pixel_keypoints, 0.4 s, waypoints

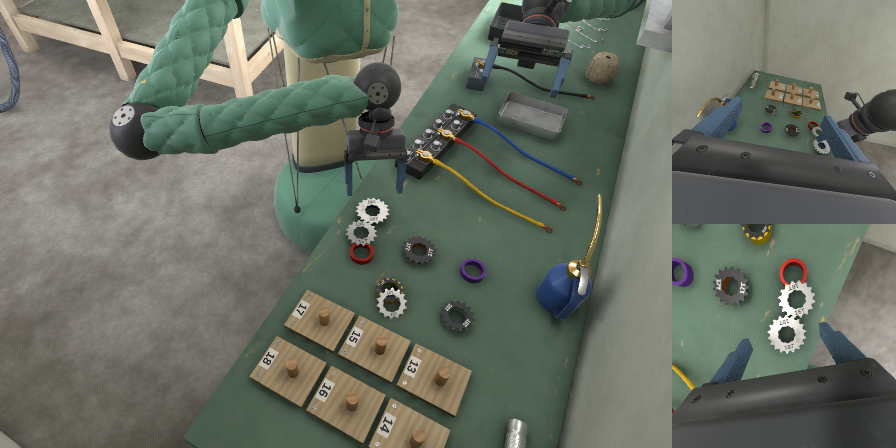R 81 -76 931, 2 85 53, -100 5 -4, 94. L 330 -255 796, -39 86 -33, -91 -30 30, 110. Camera 781, 0 -61 -79

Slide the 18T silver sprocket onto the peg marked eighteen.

R540373512563451514512454515 L696215499644276499719298499
